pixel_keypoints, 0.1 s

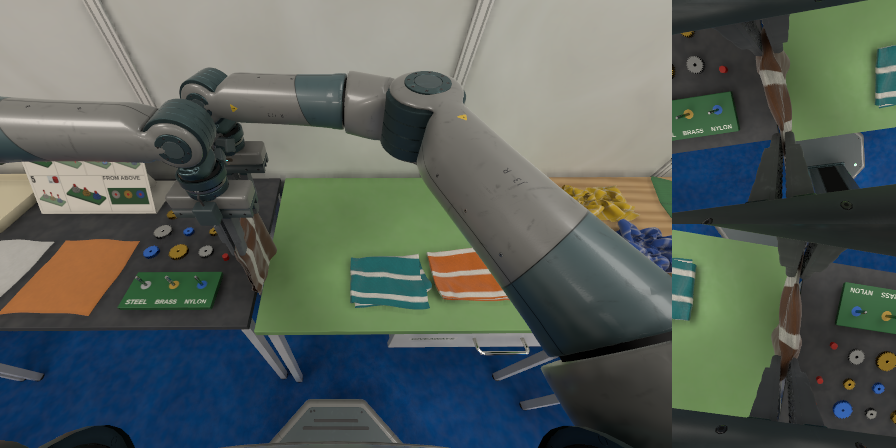R -208 -41 608, 0 66 75, -100 1 -1, 10. L -206 51 526, -1 66 75, 100 0 1, 5. Base. Head 0 48. Camera 1465, 0 -67 -75

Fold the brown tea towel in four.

R397429505417487505407488505 L379493506404550505395550505 B500500500
